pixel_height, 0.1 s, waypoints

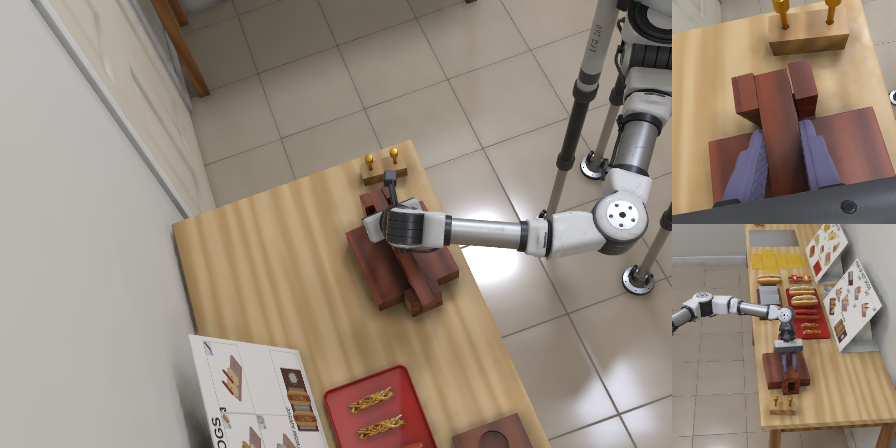R -94 1368 722, -21 81 55, 93 0 36, 27. Base. Camera 1456, -13 88 46, 99 14 0

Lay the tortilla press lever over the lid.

R384214089501500500515 B500500500
